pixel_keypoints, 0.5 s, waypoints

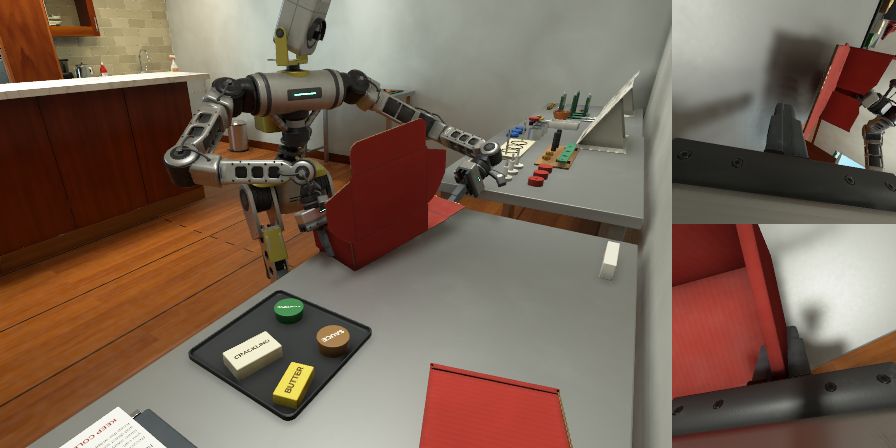R -7 66 1010, 34 92 18, -80 39 -46, 9. L 354 -68 1231, -65 73 -20, -47 -60 -65, 0. Base. Camera 1301, -1 -91 -42

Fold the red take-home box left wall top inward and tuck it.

R481472503500536499493541503 L625428474600467474602473474 B500500500
